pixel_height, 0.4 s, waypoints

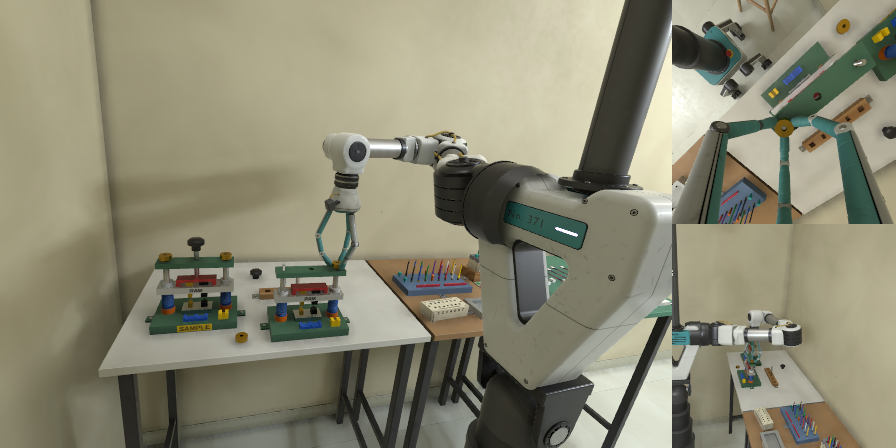R 38 335 784, 0 100 0, -56 0 83, 23, tips 0 -17 199, 16 9 200, -15 10 199. Base. Camera 515, 3 28 96, 100 -10 0

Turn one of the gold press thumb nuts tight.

R337261180500633500485t500515495i479489491m518486492 B500500500
